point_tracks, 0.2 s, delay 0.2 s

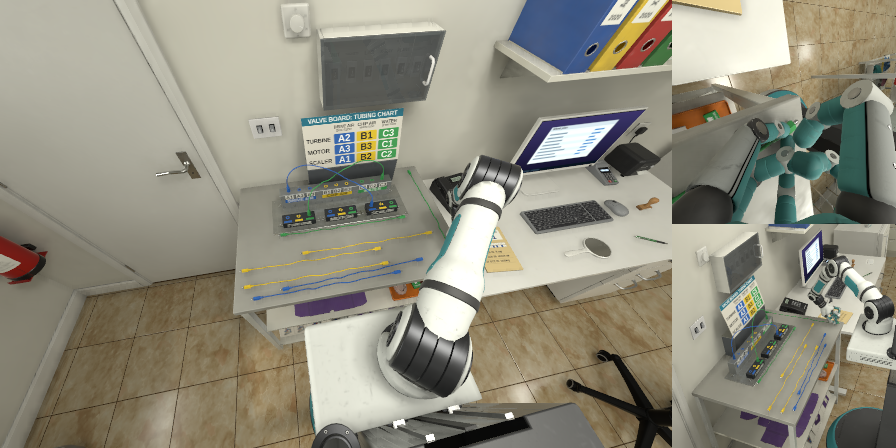R 508 136 983, 22 93 31, -80 35 -49, 14, tips 0 -2 144, 26 -8 108, 16 21 108, -6 15 147, 20 7 93. Base. Camera 1732, 0 -59 -81
0: (459.8, 229.4, 0.946)
1: (463.8, 255.1, 0.992)
2: (459.2, 258.6, 0.975)
3: (0.000, -0.002, 0.144)
4: (0.026, -0.008, 0.108)
5: (0.016, 0.021, 0.108)
6: (-0.006, 0.015, 0.147)
7: (0.020, 0.007, 0.093)
base: (0.000, 0.000, 0.000)

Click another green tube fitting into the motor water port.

0: (465.5, 228.6, 0.915)
1: (468.5, 255.4, 0.960)
2: (464.0, 258.7, 0.945)
3: (0.000, 0.013, 0.131)
4: (0.026, -0.008, 0.109)
5: (0.016, 0.022, 0.108)
6: (0.001, -0.002, 0.137)
7: (0.020, 0.007, 0.094)
